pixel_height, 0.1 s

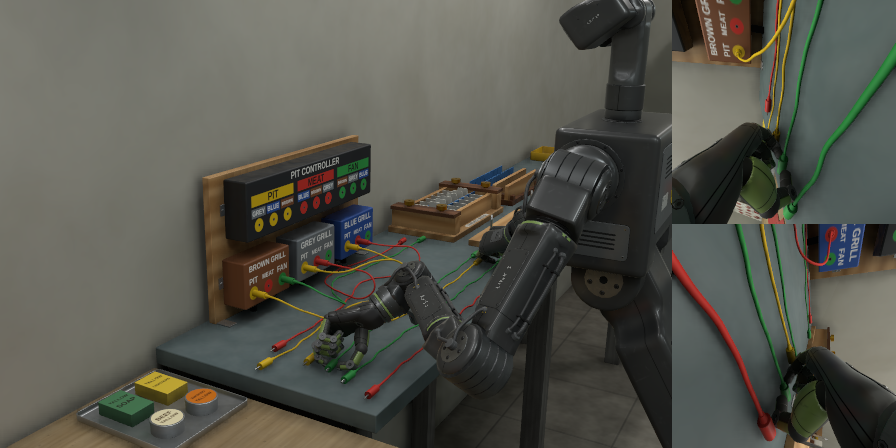R 415 652 1886, 35 72 60, -86 0 51, 9, tips 17 30 107, 18 64 108, 7 44 74, -10 40 66, -21 39 59. L -11 652 1299, -36 71 -61, 86 1 -50, 7, tips 17 -31 106, 18 -64 108, 6 -43 74, -10 -40 66, -21 -39 59. Base. Camera 653, 0 28 96, 100 0 0

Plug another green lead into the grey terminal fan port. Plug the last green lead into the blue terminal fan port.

R499263001500500500501t500501500i500500500m500500500r500500500l500500500 L330370000500500500501t501502501i501501500m500500500r500500500l501500499 B500500500
